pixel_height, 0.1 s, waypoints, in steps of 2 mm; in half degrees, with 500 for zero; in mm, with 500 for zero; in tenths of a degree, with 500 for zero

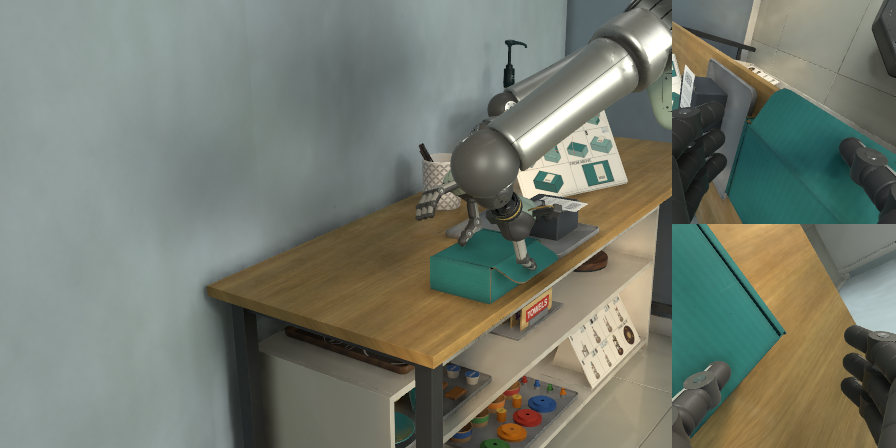R 211 596 1729, -47 67 -57, -76 -64 -13, 88, tips 0 -52 145, 23 54 147, 0 54 147, -23 54 147. L 384 610 1654, 48 67 57, -22 72 -66, 90, tips 0 54 145, 23 -54 147, 0 -54 147, -23 -54 147. Base. Camera 1473, -1 32 95, 100 4 0

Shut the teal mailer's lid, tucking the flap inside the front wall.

R444227435500500501505t500494500i500500500m500500500r500500500 L528247423506500494505t500504500i500500500m500500500r500500500 B500501500
